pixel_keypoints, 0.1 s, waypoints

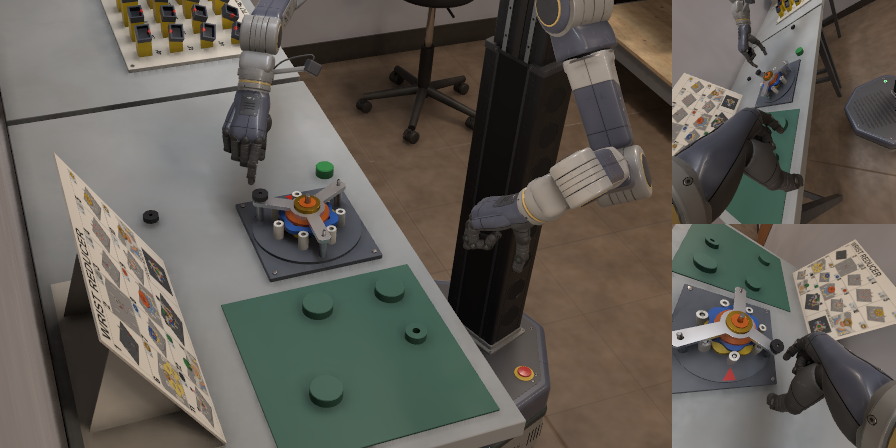R -146 -106 1775, -4 78 63, -17 61 -77, 40, tips 15 9 124, 15 84 125, 6 44 74, -10 40 66, -21 39 60. L 249 46 1542, -4 78 63, 82 39 -42, 50, tips 15 -2 125, 15 -90 125, 6 -44 74, -10 -41 66, -21 -39 60. Base. Camera 1125, 4 -78 -63

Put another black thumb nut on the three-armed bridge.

R409322493413394492406419494t500500500i501499500m500500500r500500500l500500499 L666452500675556499634528501t500500500i500500500m500500500l500500499 B500500500
